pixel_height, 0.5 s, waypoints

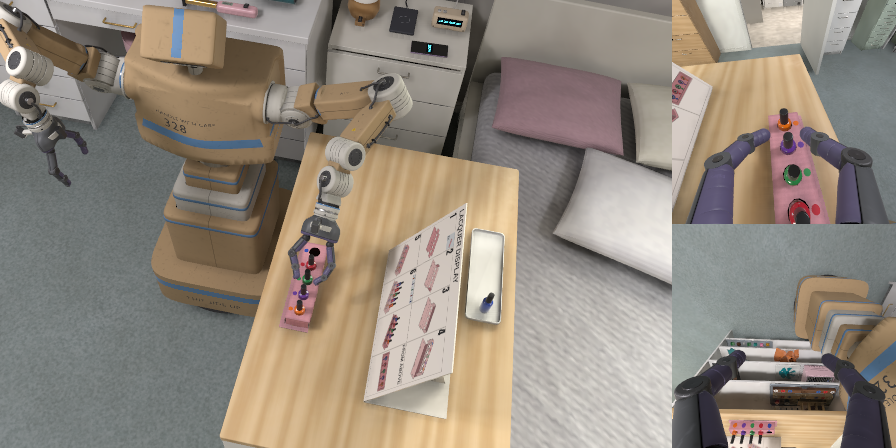R -596 1243 1017, 26 97 -3, 18 -2 98, 89, tips 0 -53 146, 0 52 147. L 2 1295 742, -25 60 -76, -95 0 31, 34, tips 0 27 146, 0 -24 147. Base. Camera 1404, 4 82 57, 100 -5 0

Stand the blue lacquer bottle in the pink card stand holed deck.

R075164161500500500499t500500500i500500500 L340262122492504503504t500501500i500497500 B500500500
